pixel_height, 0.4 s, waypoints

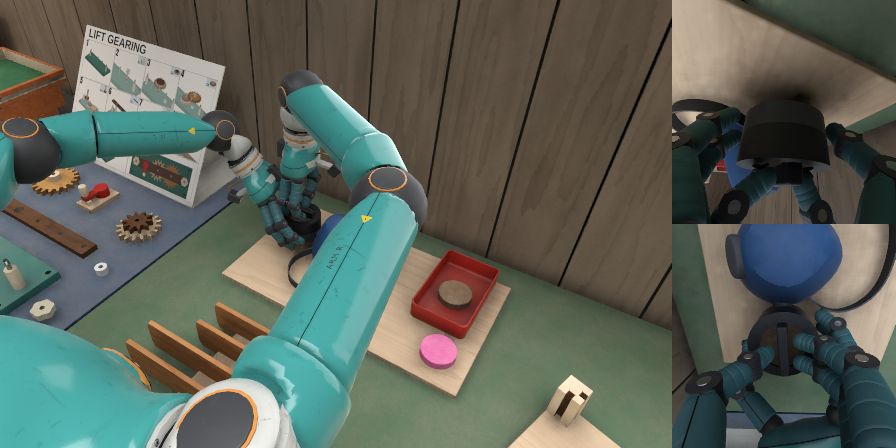R -54 601 768, -3 100 3, -47 1 -88, 17, tips 0 -18 145, 12 16 147, -12 16 147. L -58 647 768, 59 80 -13, 20 1 98, 80, tips 0 49 146, 12 -48 147, -12 -48 146. Base. Camera 691, 1 64 77, 100 -2 0

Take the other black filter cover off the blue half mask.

R300206090500500500492t500504500i500495500m500495500 L299224044500500500491t500495500i500505500m500505500 B500500500
